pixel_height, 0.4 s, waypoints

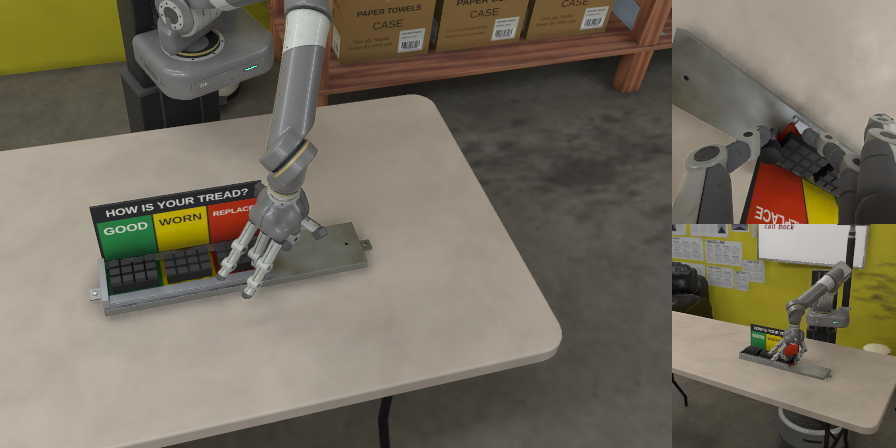R -57 1220 1053, -8 99 7, -64 0 -77, 42, tips 0 -30 174, 30 114 166, 0 35 178, -30 123 159. Base. Camera 1301, 4 73 68, 100 -5 0

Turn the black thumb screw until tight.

R274238081500467500504t500496501i500510491m500497499r500502498 B500500500
